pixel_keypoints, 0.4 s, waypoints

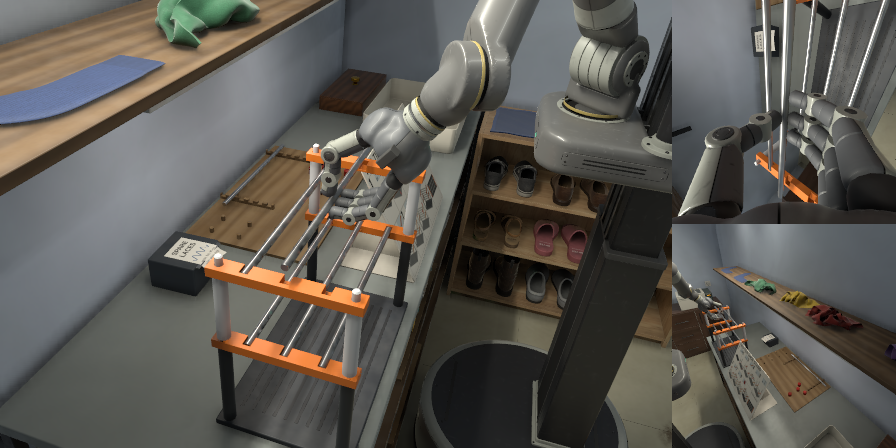R 4 -48 905, -63 52 58, 70 70 14, 7, tips 0 -15 174, 30 14 177, 0 15 177, -30 15 177. Base. Camera 820, 5 -84 -54

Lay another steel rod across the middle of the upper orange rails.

R553389503497449503505463502t500507497i500496499m500496499r500496499 B500500500
